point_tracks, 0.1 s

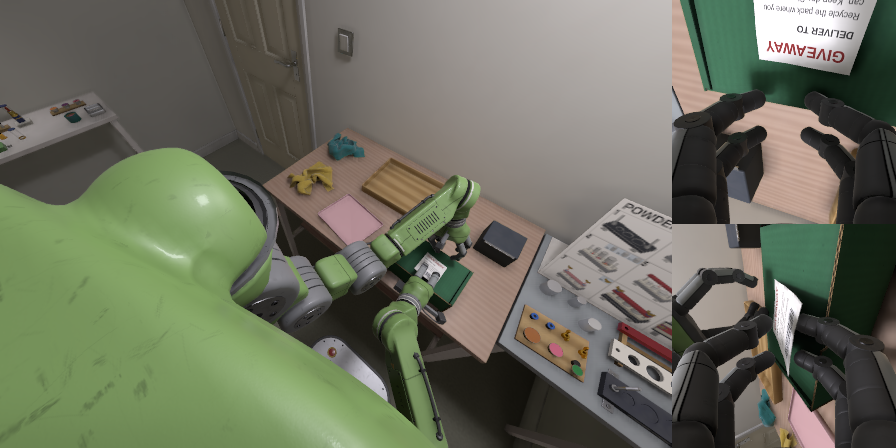R 271 155 678, 57 -29 76, -30 79 53, 18, tips 19 -17 147, 18 17 147, -18 17 146, -18 -17 146. L 370 84 740, 26 63 73, -72 -38 59, 33, tips 18 25 147, 18 -24 147, -18 -24 147, -18 24 146. Base. Camera 761, 0 -56 -83
0: (412.4, 295.8, 0.586)
1: (427.9, 270.1, 0.668)
2: (421.5, 278.5, 0.688)
3: (0.019, -0.017, 0.147)
4: (0.018, 0.017, 0.147)
5: (-0.018, 0.017, 0.146)
6: (-0.018, -0.017, 0.146)
10: (451.2, 225.9, 0.652)
11: (439.1, 245.0, 0.755)
12: (455.3, 252.1, 0.724)
13: (0.018, 0.025, 0.147)
14: (0.018, -0.024, 0.147)
15: (-0.018, -0.024, 0.147)
16: (-0.018, 0.024, 0.146)
base: (0.000, 0.000, 0.000)

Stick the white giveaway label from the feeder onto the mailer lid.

0: (405.3, 304.9, 0.598)
1: (421.1, 279.2, 0.682)
2: (415.1, 287.1, 0.700)
4: (0.018, 0.015, 0.147)
5: (-0.018, 0.016, 0.146)
10: (448.0, 230.2, 0.647)
11: (435.9, 247.9, 0.753)
12: (453.7, 256.2, 0.718)
13: (0.018, 0.031, 0.148)
16: (-0.018, 0.024, 0.147)
